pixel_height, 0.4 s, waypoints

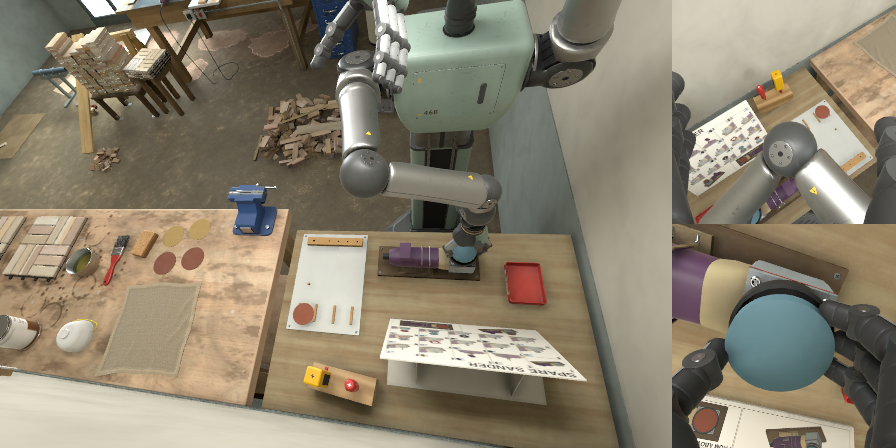R 195 974 425, -1 100 1, 97 1 25, 69, tips 0 -47 145, 23 32 147, 0 40 147, -23 34 147. L -43 313 443, -47 61 -64, -73 15 67, 126, tips 0 76 145, 23 -74 147, 0 -74 147, -23 -74 147. Base. Camera 1087, -18 85 49, 98 21 0

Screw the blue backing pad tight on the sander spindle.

R464248114500499500509t500494500i500507500m500506500r500508500 L350067774 B500500500
